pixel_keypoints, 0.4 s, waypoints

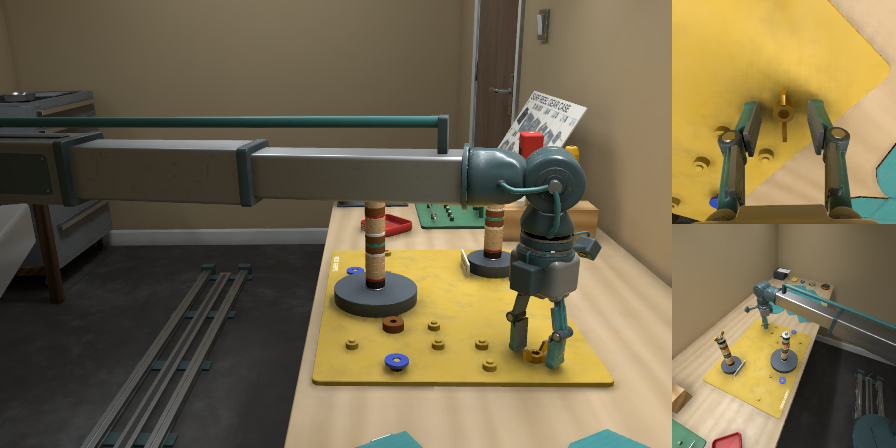R 264 162 778, 2 95 31, 60 23 -77, 44. Base. Camera 424, -3 -95 -30

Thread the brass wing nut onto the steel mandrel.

R705558501688677486708691517 B500500500
